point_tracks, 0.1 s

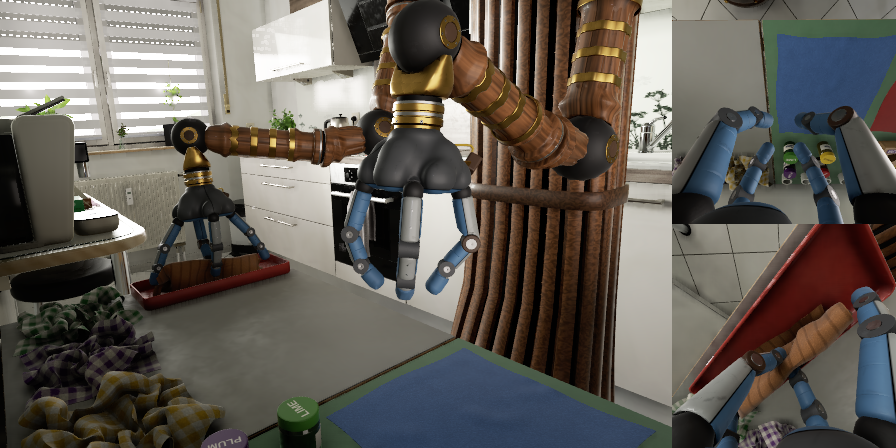R -269 94 1002, 14 98 10, 54 1 -84, 1, tips 0 -9 181, 123 0 174, -1 12 181, -122 0 174. L 85 66 564, -6 99 14, 99 8 -14, 50, tips 0 35 179, 34 0 179, 0 -35 179, -35 0 179. Base. Camera 1100, -5 -97 -22
0: (203.1, 211.7, 0.990)
1: (210.8, 265.4, 1.011)
2: (213.9, 266.2, 0.993)
3: (0.000, -0.009, 0.181)
4: (0.123, 0.000, 0.174)
5: (-0.001, 0.012, 0.181)
6: (-0.122, 0.000, 0.174)
10: (411.9, 178.8, 0.548)
11: (432.9, 278.9, 0.560)
12: (375.9, 273.7, 0.569)
13: (0.000, 0.035, 0.179)
14: (0.034, 0.000, 0.179)
15: (0.000, -0.035, 0.179)
16: (-0.035, 0.000, 0.179)
base: (0.000, 0.000, 0.000)

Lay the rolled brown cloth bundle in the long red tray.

0: (203.1, 211.7, 0.991)
1: (210.4, 265.3, 1.014)
2: (214.2, 266.3, 0.992)
3: (0.000, -0.014, 0.179)
4: (0.140, 0.000, 0.162)
5: (0.000, 0.012, 0.178)
6: (-0.140, 0.000, 0.162)
10: (412.0, 178.8, 0.548)
11: (432.9, 278.9, 0.560)
12: (376.0, 273.7, 0.569)
14: (0.035, 0.000, 0.179)
